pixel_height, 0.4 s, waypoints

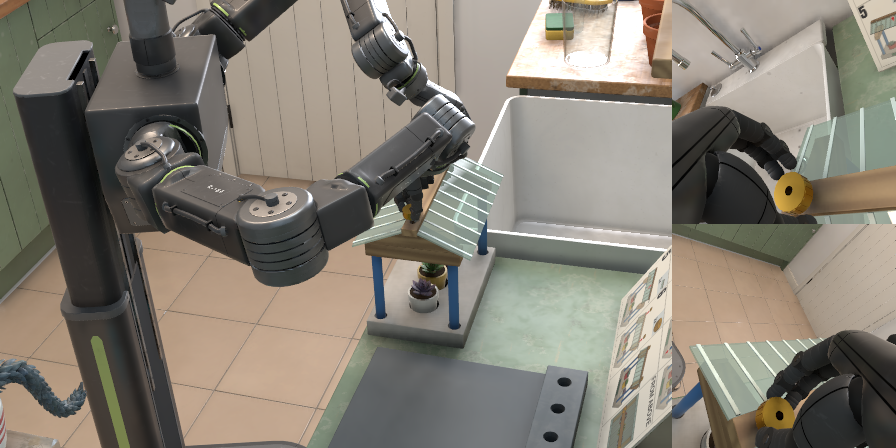R 44 802 1296, 0 100 0, -33 0 94, 19, tips 13 24 104, 20 55 105, 5 56 105, -8 36 47, -18 35 43. L 113 805 1496, 0 100 -1, -99 0 -16, 36, tips 13 -15 104, 20 -63 105, 5 -64 105, -8 -34 56, -18 -33 50. Base. Camera 1043, -5 53 84, 100 8 0

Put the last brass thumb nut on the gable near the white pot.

R409211237500502500485t499510497i499495499m501494499r500499500l500499501 L444143238500501500501t500500500i500500500m500500500r500500500l500500500
